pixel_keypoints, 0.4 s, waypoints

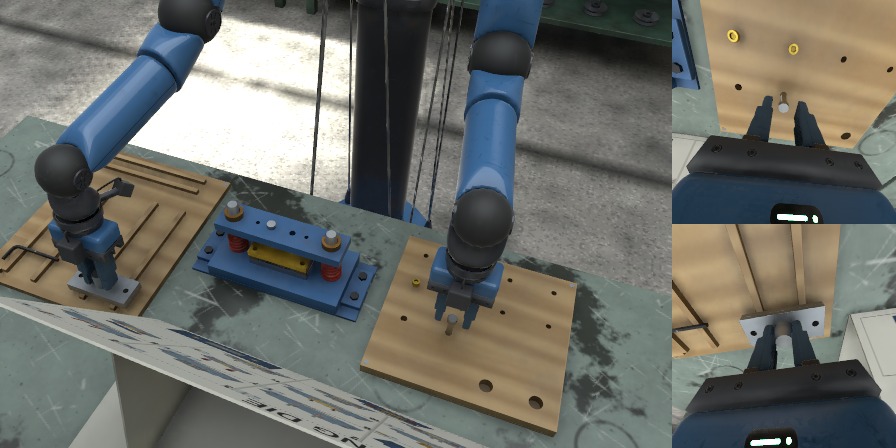R -391 88 991, -4 73 69, 94 27 -22, 25. L 183 139 925, -1 66 75, 94 27 -23, 32. Base. Camera 842, 1 -66 -75

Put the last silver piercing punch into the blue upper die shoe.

R248499500260574497271580503 L629564504622637507609630499 B500500500
